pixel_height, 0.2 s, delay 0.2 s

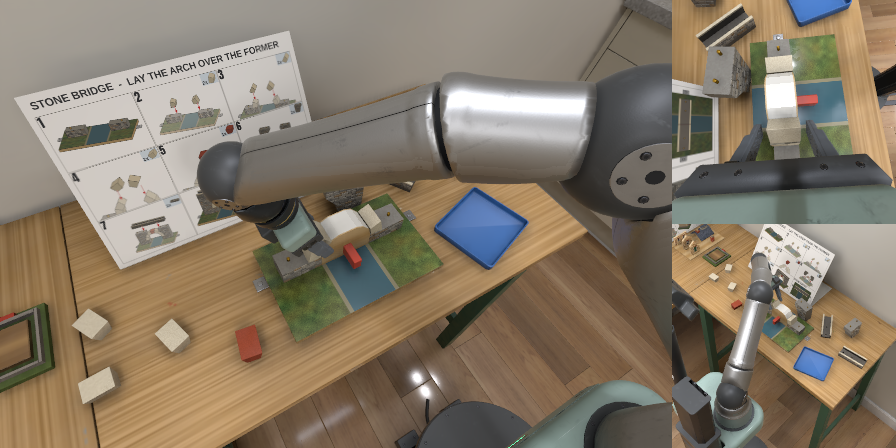R -17 512 329, 40 89 22, 48 0 -88, 62. Camera 598, 3 82 56, 100 -3 0

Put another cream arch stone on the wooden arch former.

R301233110497490502500
